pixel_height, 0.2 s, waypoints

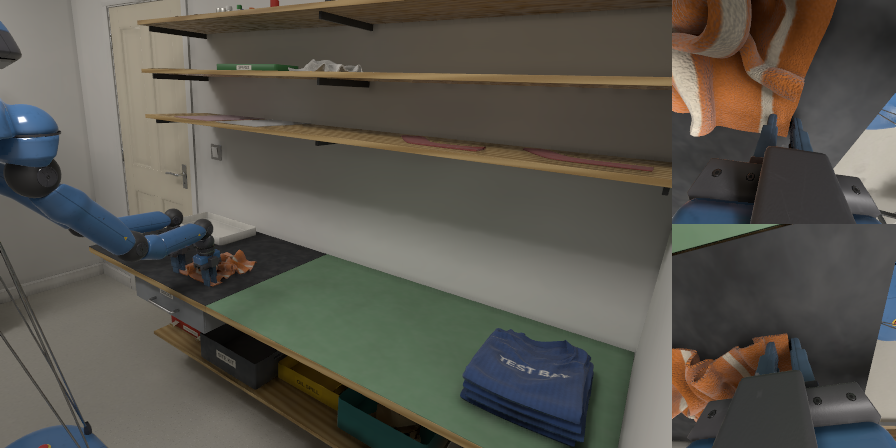R -463 743 1569, 6 100 8, -59 10 -80, 21. L -623 743 1680, 3 100 4, -49 5 -87, 21. Base. Camera 758, 1 30 96, 100 -4 0

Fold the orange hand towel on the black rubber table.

R210280013501500500497 L179268013500501500497 B500500500
